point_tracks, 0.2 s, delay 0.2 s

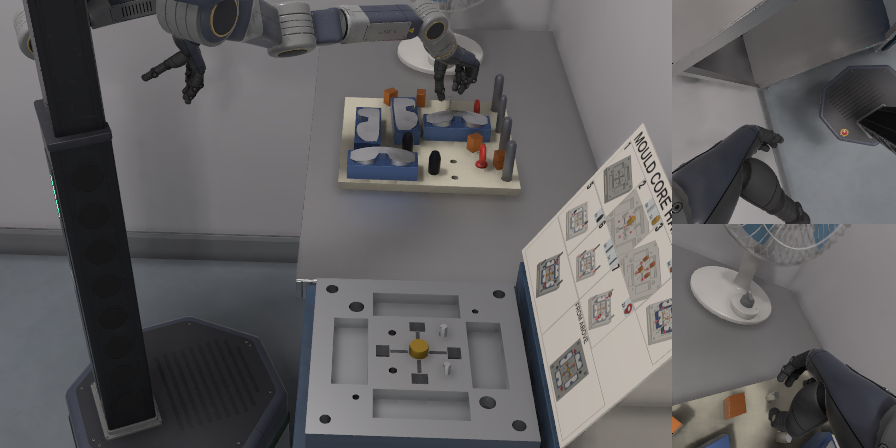R 251 -292 2038, -1 79 61, 74 -41 54, 38, tips 15 20 124, 24 73 126, 6 73 125, -10 40 66, -21 39 59. L -367 -299 2033, -68 65 34, -64 -30 -70, 96, tips 15 12 123, 21 -106 124, 4 -106 125, -13 -107 122, -28 -104 102. Base. Camera 1087, 1 -79 -62
0: (454.2, 40.1, 1.965)
1: (440.3, 94.3, 2.023)
2: (457.9, 85.6, 2.054)
3: (0.015, 0.020, 0.124)
4: (0.024, 0.073, 0.126)
5: (0.006, 0.073, 0.125)
6: (-0.010, 0.040, 0.066)
7: (-0.021, 0.039, 0.059)
10: (201.7, 47.2, 1.991)
11: (146.4, 75.7, 1.992)
12: (187.4, 96.9, 2.073)
13: (0.015, 0.012, 0.123)
14: (0.021, -0.106, 0.124)
15: (0.004, -0.106, 0.125)
16: (-0.013, -0.107, 0.122)
17: (-0.028, -0.104, 0.102)
base: (0.000, 0.000, 0.000)

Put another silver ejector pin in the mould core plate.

0: (454.2, 40.0, 1.965)
1: (442.6, 93.1, 2.027)
2: (455.7, 86.6, 2.050)
3: (0.015, 0.028, 0.124)
4: (0.024, 0.066, 0.125)
5: (0.006, 0.067, 0.125)
